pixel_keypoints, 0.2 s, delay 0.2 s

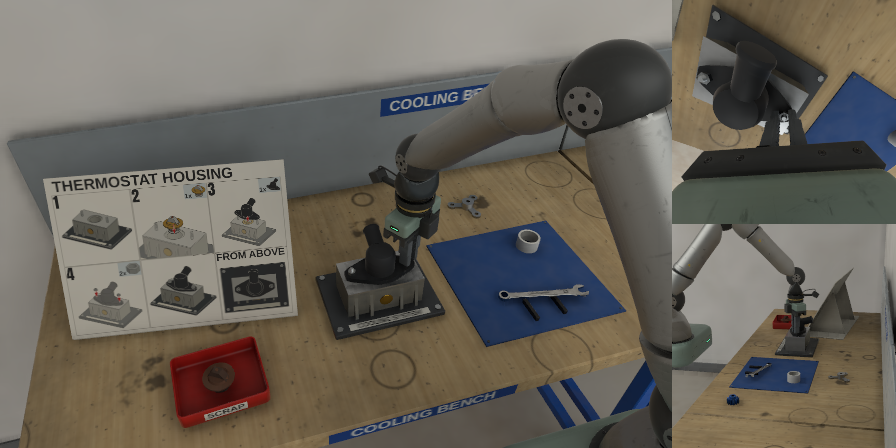R 138 60 1001, 1 75 66, 66 -50 56, 12. Camera 1657, -1 -75 -66

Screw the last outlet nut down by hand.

R576473500564555496578536504
